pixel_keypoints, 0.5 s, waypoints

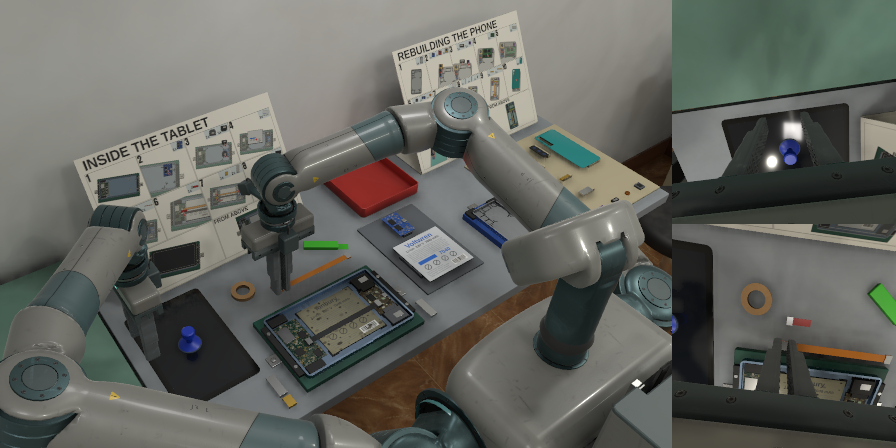R -108 118 1334, -2 75 66, 81 -38 45, 9. L -332 202 1192, -3 75 66, -59 -55 59, 50. Camera 1022, 3 -75 -66

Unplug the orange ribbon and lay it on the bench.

R439529526437596527445590523 L298602500301653500318692500
